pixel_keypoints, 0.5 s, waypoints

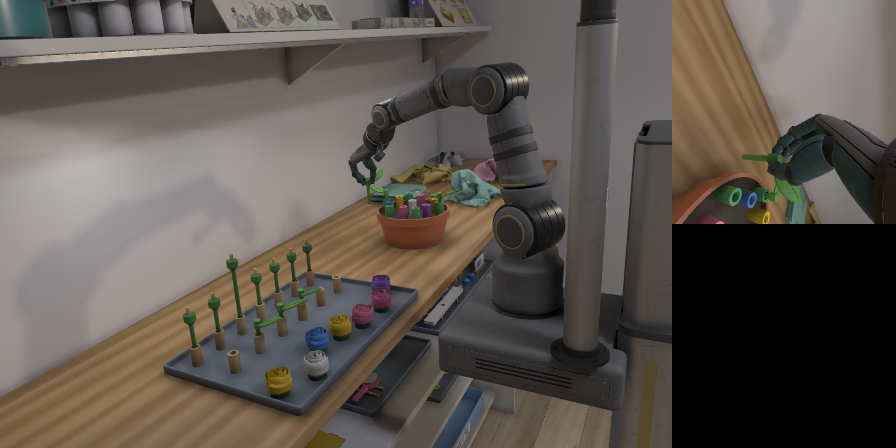R 82 -114 1445, 30 74 60, -85 -8 52, 8, tips 13 28 104, 20 49 105, 6 47 106. Base. Camera 524, -8 -95 -30

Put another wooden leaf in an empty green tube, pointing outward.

R565346567566402575559402564t500506498i499497499m500497499 B500500500
